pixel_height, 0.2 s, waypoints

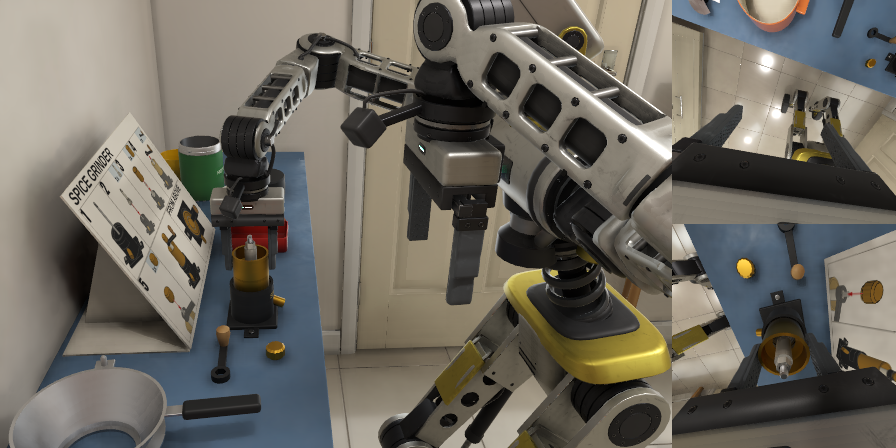R -127 482 858, 0 100 0, -100 0 -8, 58. L 101 269 495, 0 100 0, -17 0 99, 110. Base. Camera 589, 1 43 90, 100 -2 0

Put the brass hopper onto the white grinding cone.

R250260106500500500518 L436255320 B500500500
